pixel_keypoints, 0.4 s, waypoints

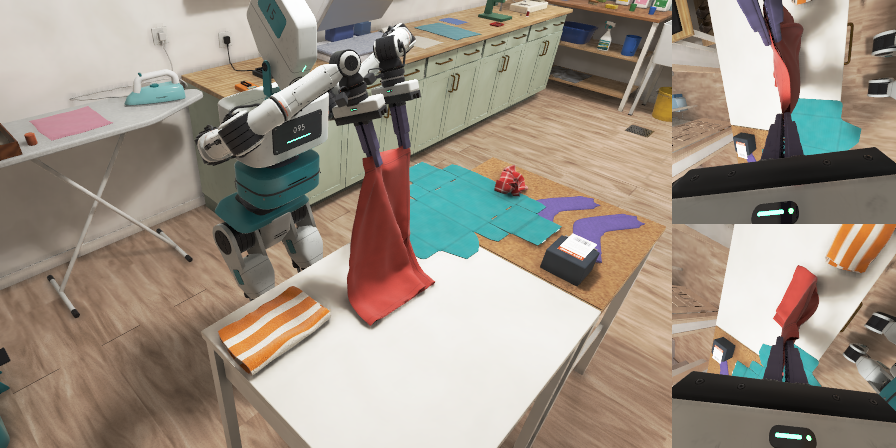R 104 -163 1226, 32 86 41, -82 3 57, 5. L 192 -224 1315, 22 93 28, -72 -4 69, 3. Base. Camera 1099, 3 -81 -59

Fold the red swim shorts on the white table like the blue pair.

R524331494540396495534397492 L558306496564371493568370497 B500500500
